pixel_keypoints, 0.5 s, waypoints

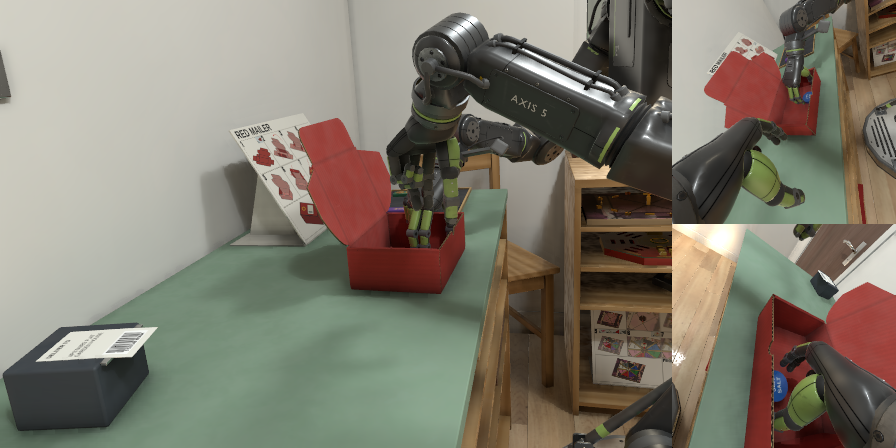R 187 37 1054, 10 96 25, -72 24 -65, 71, tips 15 1 124, 23 87 126, 7 87 126, -10 40 65, -22 40 58. L 134 -24 759, 11 96 25, 25 22 -94, 77, tips 14 -1 124, 24 -93 126, 7 -93 125, -10 -41 66, -21 -39 60. Base. Camera 1132, -10 -96 -25

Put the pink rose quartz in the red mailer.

R594341499611432496584445501t500506500i500499500m500499499r500500500l501500501 L592338499613482502585463497t501501500i500500500r500500499l501500499 B500500500
